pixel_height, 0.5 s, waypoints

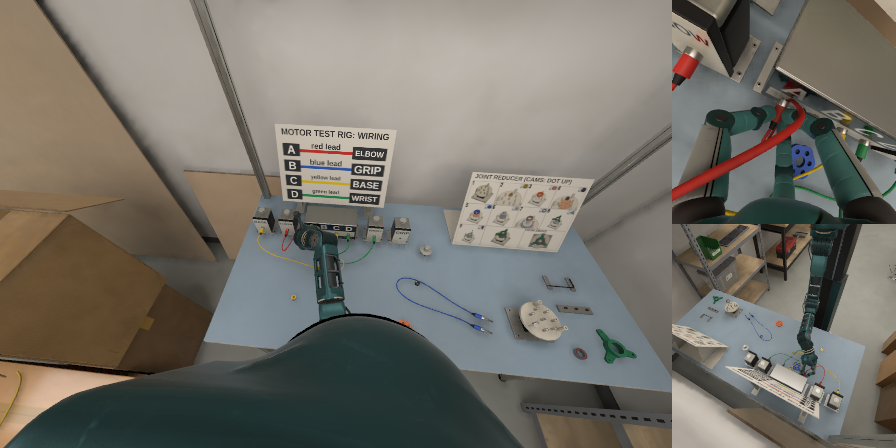R -92 759 498, 6 81 59, 100 0 -10, 4, tips 0 -20 150, 5 3 154, -5 3 154. Base. Camera 812, 0 81 59, 100 0 0

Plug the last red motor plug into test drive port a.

R313233054501500500530t500522488i464479465m538478464 B500500500
